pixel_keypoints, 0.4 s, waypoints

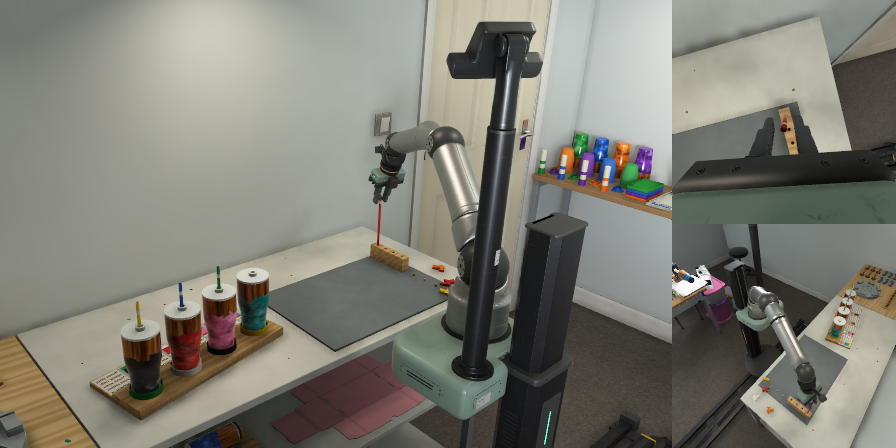R 150 -85 2228, -20 75 63, 86 -18 48, 26. Base. Camera 986, 2 -93 -38

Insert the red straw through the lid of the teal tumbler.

R552419500539462502547461498
